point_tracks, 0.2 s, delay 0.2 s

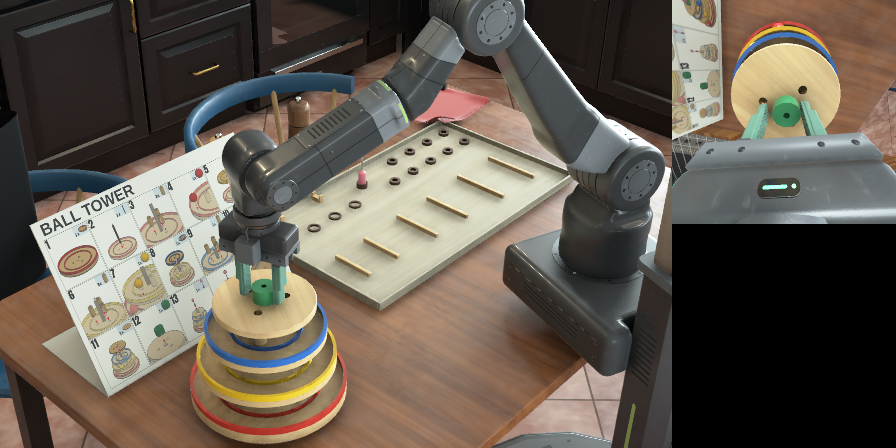R -112 101 1582, 1 84 55, 91 22 -36, 46. Base. Camera 1152, -1 -84 -55
0: (257.1, 223.1, 1.516)
1: (241.8, 284.1, 1.594)
2: (280.5, 294.9, 1.570)
base: (0.000, 0.000, 0.000)

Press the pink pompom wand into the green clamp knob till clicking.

0: (259.4, 199.4, 1.508)
1: (245.8, 261.0, 1.587)
2: (282.8, 271.3, 1.564)
